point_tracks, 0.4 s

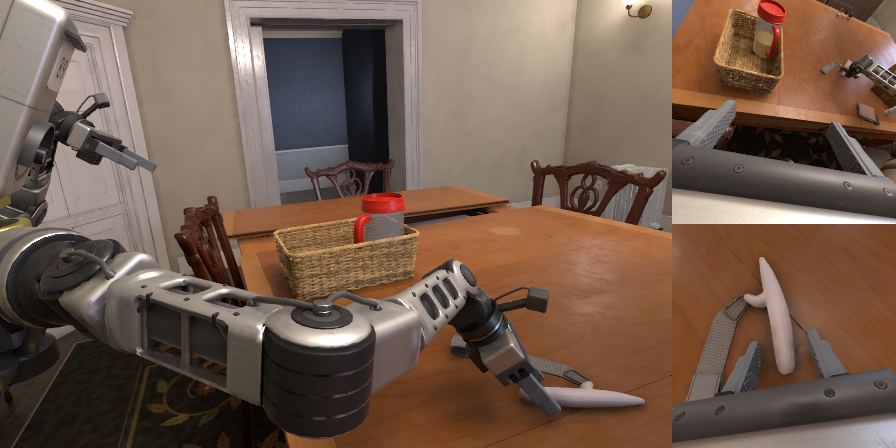R 299 241 551, 67 74 9, -18 27 -95, 54. L -417 -126 806, 87 46 18, 15 10 -98, 110. Camera 506, -7 -96 -26
0: (487.6, 329.8, 0.541)
1: (531.9, 372.1, 0.586)
2: (549.2, 407.1, 0.516)
10: (84.1, 135.2, 0.784)
11: (128.0, 162.0, 0.742)
12: (149.7, 165.2, 0.870)

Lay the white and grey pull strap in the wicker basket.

0: (487.9, 331.7, 0.541)
1: (536.2, 382.4, 0.568)
2: (544.2, 398.6, 0.536)
10: (84.1, 135.1, 0.784)
11: (127.9, 161.9, 0.742)
12: (149.7, 165.2, 0.870)
